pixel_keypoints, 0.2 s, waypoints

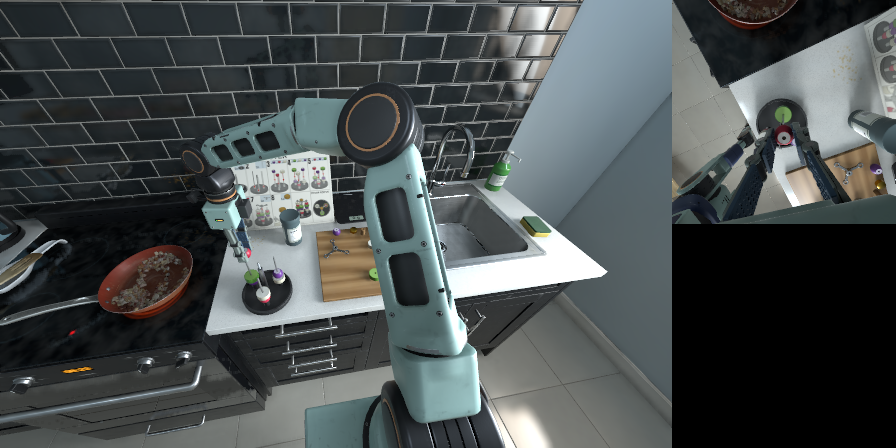R -252 73 645, 0 74 67, -1 -67 74, 28. Base. Camera 670, 0 -74 -67

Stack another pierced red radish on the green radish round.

R389489500400547506404531496 B500500500
